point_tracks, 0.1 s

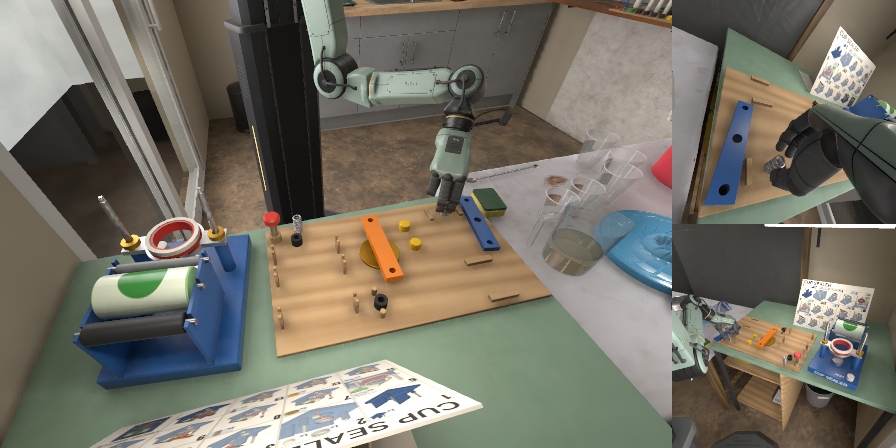R 272 -59 769, 1 72 69, -35 65 -67, 29, tips 20 32 149, 31 81 150, 8 81 150, -14 48 80. Camera 1328, -1 -72 -69
0: (458.4, 156.9, 0.686)
1: (446.5, 193.3, 0.786)
2: (444.2, 205.4, 0.753)
3: (0.020, 0.032, 0.149)
4: (0.031, 0.081, 0.150)
5: (0.008, 0.081, 0.150)
6: (-0.014, 0.048, 0.080)

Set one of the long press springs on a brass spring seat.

0: (456.9, 161.2, 0.694)
1: (445.3, 197.9, 0.790)
2: (443.5, 207.6, 0.763)
3: (0.020, 0.037, 0.149)
4: (0.031, 0.076, 0.150)
5: (0.008, 0.076, 0.150)
